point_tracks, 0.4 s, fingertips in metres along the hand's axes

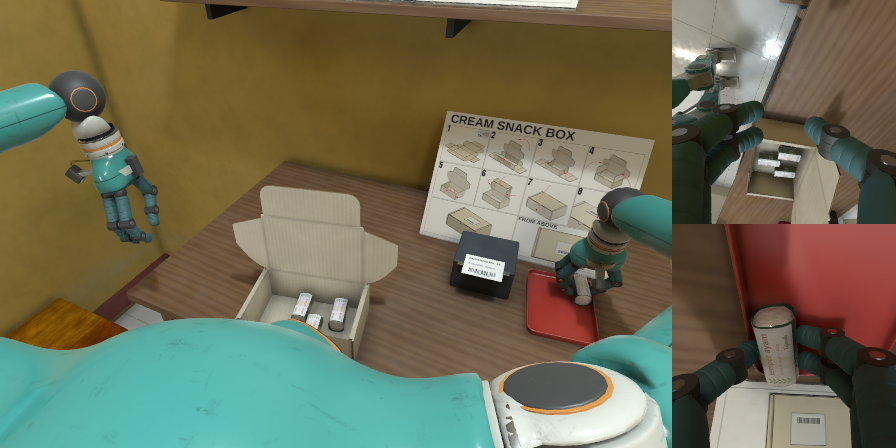R 492 127 884, 11 64 76, -95 -15 27, 27, tips 0 -27 145, 12 16 147, -12 18 146. L -332 5 764, 18 81 56, 11 -58 80, 32, tips 0 25 145, 12 -24 146, -12 -24 146. Base. Camera 676, -4 -80 -59
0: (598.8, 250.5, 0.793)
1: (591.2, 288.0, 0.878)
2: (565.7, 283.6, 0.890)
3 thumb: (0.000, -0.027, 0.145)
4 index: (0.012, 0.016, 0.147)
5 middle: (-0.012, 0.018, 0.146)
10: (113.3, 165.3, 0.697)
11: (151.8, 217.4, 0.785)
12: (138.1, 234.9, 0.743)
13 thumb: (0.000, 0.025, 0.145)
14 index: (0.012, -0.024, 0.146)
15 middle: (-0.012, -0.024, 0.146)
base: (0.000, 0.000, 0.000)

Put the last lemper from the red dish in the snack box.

0: (607.4, 232.4, 0.767)
1: (594.0, 272.4, 0.854)
2: (576.0, 269.4, 0.862)
3 thumb: (0.000, -0.019, 0.144)
4 index: (0.012, 0.010, 0.145)
5 middle: (-0.012, 0.012, 0.144)
10: (113.3, 165.2, 0.697)
11: (151.9, 217.3, 0.785)
12: (138.0, 234.9, 0.743)
